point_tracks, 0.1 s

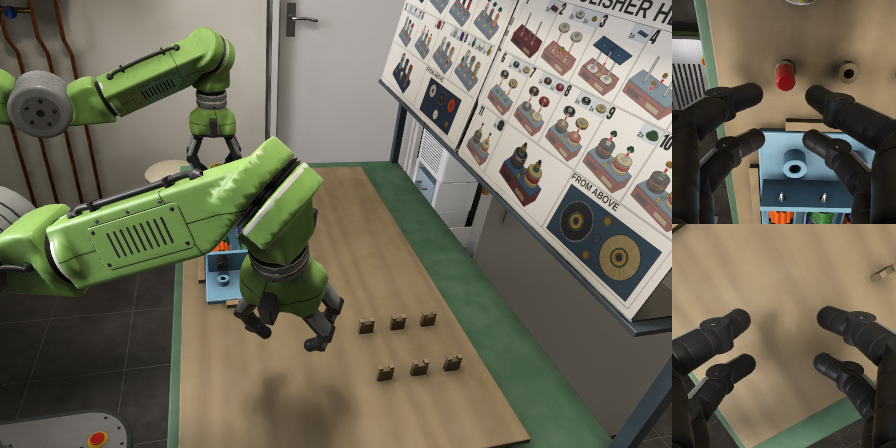R -56 127 607, 1 61 79, 96 22 -18, 44, tips 18 -30 146, 18 30 147, -18 30 146, -18 -30 147. L -265 -115 1045, -10 83 54, 97 -5 25, 28, tips 18 22 147, 18 -22 147, -18 -22 146, -18 22 147. Base. Camera 582, 9 -83 -54
0: (282.3, 273.1, 0.512)
1: (267.8, 316.5, 0.613)
2: (315.1, 329.5, 0.601)
3: (0.018, -0.030, 0.146)
4: (0.018, 0.030, 0.147)
5: (-0.018, 0.030, 0.146)
6: (-0.018, -0.030, 0.147)
10: (211.6, 118.1, 0.980)
11: (225.2, 170.1, 1.051)
12: (202.7, 170.7, 1.039)
13: (0.018, 0.022, 0.147)
14: (0.018, -0.022, 0.147)
15: (-0.018, -0.022, 0.146)
16: (-0.018, 0.022, 0.147)
base: (0.000, 0.000, 0.000)

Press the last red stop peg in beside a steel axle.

0: (282.2, 273.2, 0.512)
1: (267.7, 316.5, 0.613)
2: (315.0, 329.5, 0.601)
6: (-0.018, -0.029, 0.147)
10: (212.1, 120.5, 0.982)
11: (225.6, 172.2, 1.053)
12: (203.2, 172.8, 1.041)
15: (-0.018, -0.021, 0.147)
